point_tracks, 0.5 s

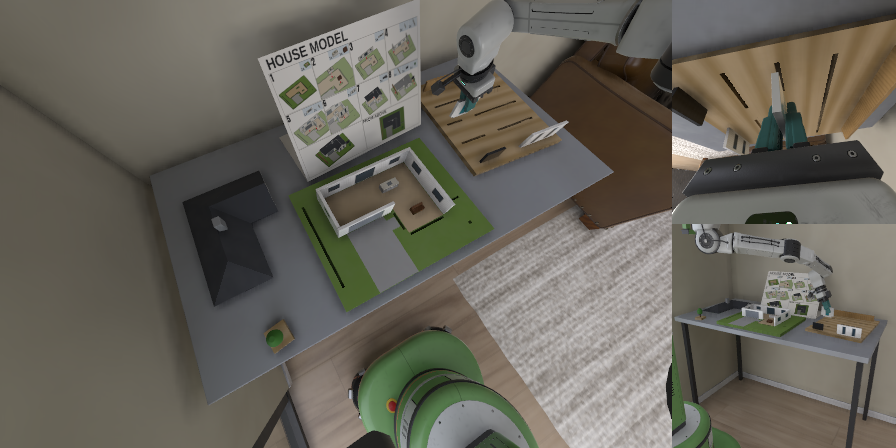R 388 -354 660, 40 16 90, -40 -85 33, 11. Base. Head -29 69. Camera 1348, 0 -36 -93
0: (473.0, 71.6, 0.552)
1: (469.9, 106.6, 0.655)
2: (463.5, 99.4, 0.665)
base: (0.000, 0.000, 0.000)
head: (-0.498, 1.199)

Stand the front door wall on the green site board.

0: (478.1, 73.9, 0.485)
1: (469.3, 107.2, 0.595)
2: (463.1, 103.0, 0.600)
head: (-0.499, 1.197)
